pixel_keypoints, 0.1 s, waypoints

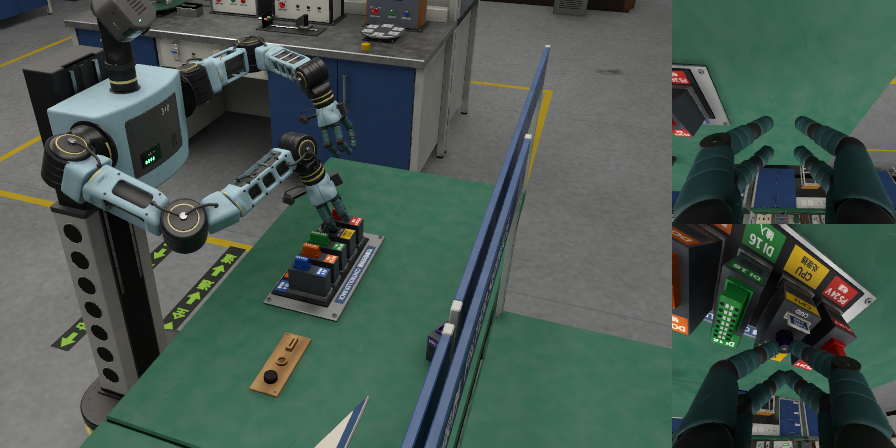R 6 -10 1550, 41 72 56, -16 -55 82, 8, tips 19 -12 130, 19 12 130, -19 6 130, -19 -4 130. L 24 -207 1765, 39 84 38, 31 -51 80, 21, tips 19 19 131, 19 -19 131, -19 -19 131, -19 19 131. Base. Camera 939, -1 -84 -54

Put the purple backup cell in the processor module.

R480439502503498504501492500t500516493i500474485m500475485r500525484 L490327500510382498505390502t500499500i500500500m500500500r500499500 B499500500
